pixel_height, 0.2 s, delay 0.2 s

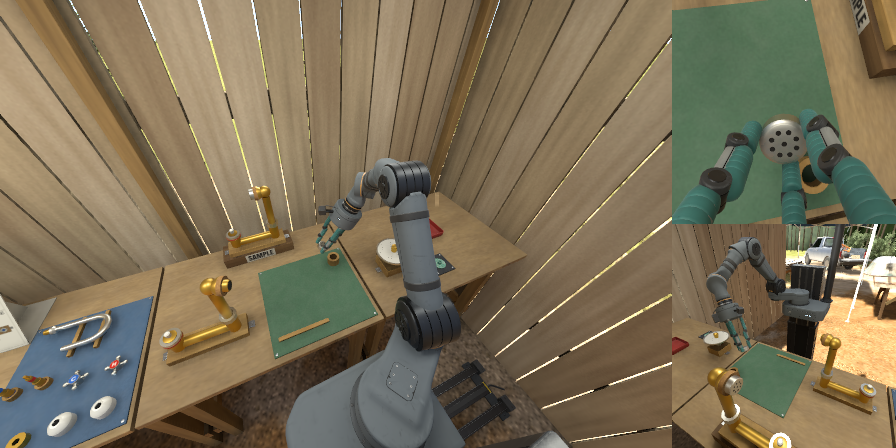R -47 633 599, -48 88 -4, -74 -38 56, 40. Base. Camera 811, 0 66 75, 100 0 0

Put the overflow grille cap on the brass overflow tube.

R304253220476520548489 B500500500
